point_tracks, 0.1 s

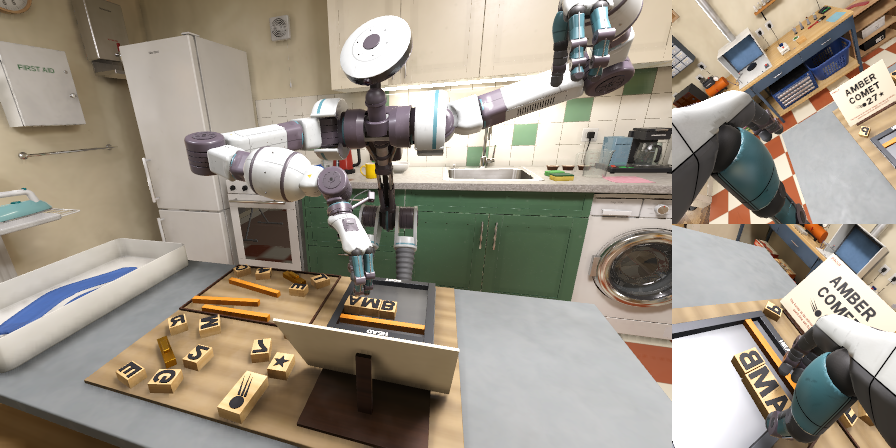R 56 142 773, 5 95 29, 22 27 -94, 52, tips 21 22 153, 30 94 155, 6 94 154. L 440 -282 587, 5 95 32, 31 -32 89, 119, tips 21 14 152, 30 -130 154, 6 -130 154. Base. Camera 1288, -5 -95 -32
0: (355.9, 234.7, 0.738)
1: (353.5, 274.0, 0.807)
2: (362.0, 287.0, 0.739)
3: (0.021, 0.022, 0.153)
4: (0.030, 0.094, 0.155)
5: (0.006, 0.094, 0.154)
10: (581.1, -1.2, 0.548)
11: (556.3, 77.3, 0.649)
12: (583.0, 69.1, 0.524)
13: (0.021, 0.014, 0.152)
14: (0.030, -0.130, 0.154)
15: (0.006, -0.130, 0.154)
base: (0.000, 0.000, 0.000)

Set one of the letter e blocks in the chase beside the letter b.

0: (334.0, 231.1, 0.764)
1: (330.5, 270.0, 0.830)
2: (344.1, 280.7, 0.769)
4: (0.030, 0.094, 0.154)
5: (0.006, 0.095, 0.154)
10: (581.1, -1.7, 0.548)
11: (556.5, 76.9, 0.649)
12: (583.3, 68.6, 0.524)
